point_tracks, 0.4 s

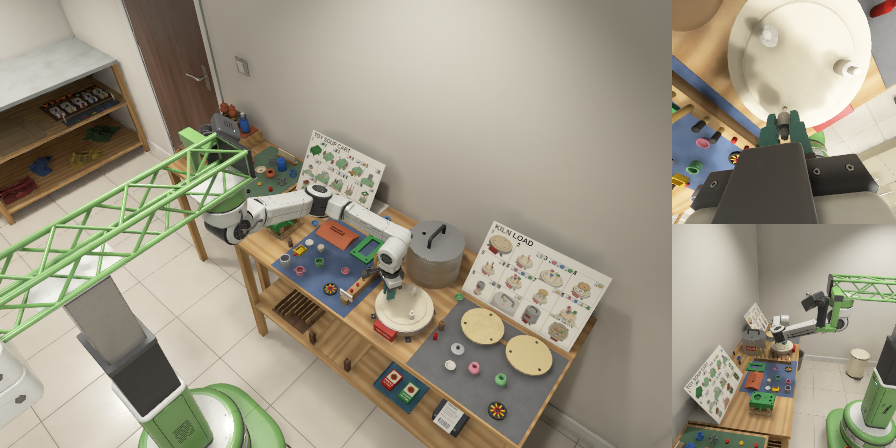R 191 250 1708, 4 70 71, 32 66 -68, 19. Base. Camera 2305, -4 -71 -71
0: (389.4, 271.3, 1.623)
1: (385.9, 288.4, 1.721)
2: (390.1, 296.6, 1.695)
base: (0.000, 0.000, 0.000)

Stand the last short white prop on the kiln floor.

0: (389.4, 271.7, 1.625)
1: (386.3, 289.5, 1.721)
2: (389.7, 296.1, 1.700)
